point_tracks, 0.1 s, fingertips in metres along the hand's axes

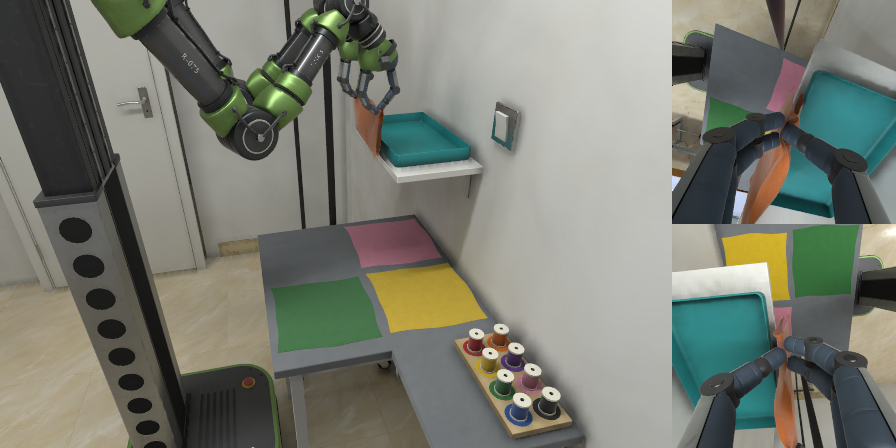R 99 -278 1074, 3 87 50, -98 13 -16, 0, tips 0 -6 142, 12 8 144, -12 9 145. L 56 -367 1250, 3 87 50, 89 -25 38, 0, tips 0 6 142, 12 -7 145, -12 -9 145. Base. Camera 777, -3 -87 -50
0: (377.4, 53.4, 1.015)
1: (380.6, 106.1, 1.076)
2: (372.6, 106.8, 1.073)
3 thumb: (0.000, -0.006, 0.142)
4 index: (0.012, 0.008, 0.144)
5 middle: (-0.012, 0.009, 0.145)
10: (354.5, 45.2, 1.191)
11: (358.2, 90.6, 1.254)
12: (351.8, 91.6, 1.247)
13 thumb: (0.000, 0.006, 0.142)
14 index: (0.012, -0.007, 0.145)
15 middle: (-0.012, -0.009, 0.145)
base: (0.000, 0.000, 0.000)

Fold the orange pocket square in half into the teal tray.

0: (385.0, 56.5, 1.021)
1: (387.8, 108.7, 1.082)
2: (379.8, 109.4, 1.079)
3 thumb: (0.000, 0.007, 0.135)
4 index: (0.012, -0.002, 0.140)
5 middle: (-0.012, -0.003, 0.140)
10: (361.2, 47.8, 1.198)
11: (364.6, 92.8, 1.262)
12: (358.3, 93.9, 1.254)
13 thumb: (0.000, -0.008, 0.135)
14 index: (0.012, 0.004, 0.139)
15 middle: (-0.012, 0.004, 0.140)
